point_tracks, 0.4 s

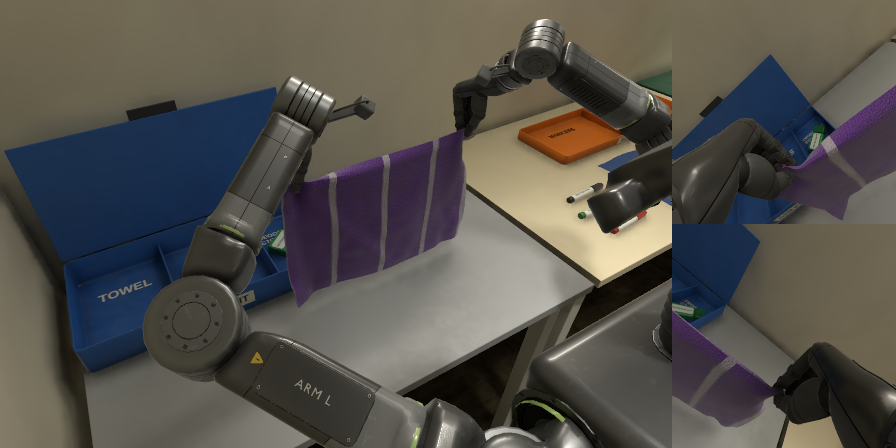R 263 -195 943, 0 74 67, -55 -56 62, 0, tips 14 38 124, 21 50 126, 2 48 125, -13 47 122, -28 49 109. L -71 -74 810, 0 74 68, 39 62 -68, 0, tips 12 -37 124, 22 -50 125, 1 -51 126, -12 -46 122, -28 -49 109. Base. Camera 777, -3 -77 -64
0: (475.4, 71.8, 0.862)
1: (466.6, 130.2, 0.937)
2: (459.6, 126.0, 0.949)
3: (0.014, 0.038, 0.124)
4: (0.021, 0.050, 0.126)
5: (0.002, 0.048, 0.125)
6: (-0.013, 0.047, 0.122)
7: (-0.028, 0.049, 0.109)
10: (290.1, 120.4, 0.729)
11: (296.7, 184.0, 0.803)
12: (292.9, 177.7, 0.817)
13: (0.012, -0.037, 0.124)
14: (0.022, -0.050, 0.125)
15: (0.001, -0.051, 0.126)
16: (-0.012, -0.046, 0.122)
17: (-0.028, -0.049, 0.109)
base: (0.000, 0.000, 0.000)

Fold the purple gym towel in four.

0: (476.2, 82.0, 0.870)
1: (469.1, 140.1, 0.941)
2: (462.0, 136.1, 0.954)
3: (0.019, 0.066, 0.111)
4: (0.019, 0.030, 0.117)
5: (0.005, 0.039, 0.121)
6: (-0.012, 0.047, 0.122)
7: (-0.028, 0.050, 0.109)
10: (292.9, 131.2, 0.738)
11: (300.3, 195.0, 0.807)
12: (296.6, 188.9, 0.821)
13: (0.019, -0.068, 0.109)
14: (0.019, -0.032, 0.117)
15: (0.005, -0.039, 0.120)
17: (-0.027, -0.049, 0.109)
